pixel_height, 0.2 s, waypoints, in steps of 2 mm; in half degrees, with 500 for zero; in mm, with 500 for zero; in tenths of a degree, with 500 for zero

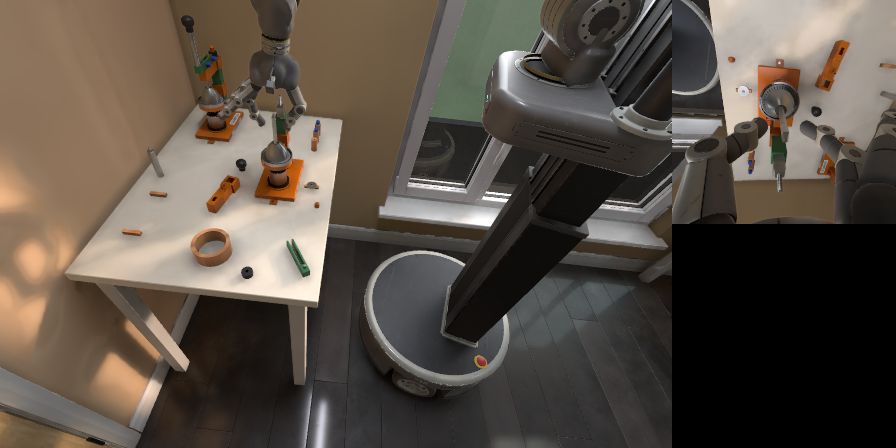R -128 438 751, -9 99 5, -100 -9 3, 43, tips 0 -34 175, 30 123 158, 0 32 178, -30 122 159. Base. Camera 1426, 6 74 67, 100 -8 0

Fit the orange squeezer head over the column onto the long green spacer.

R272106512500500500501t500500500i500501498m500500500r500502498 B500500500
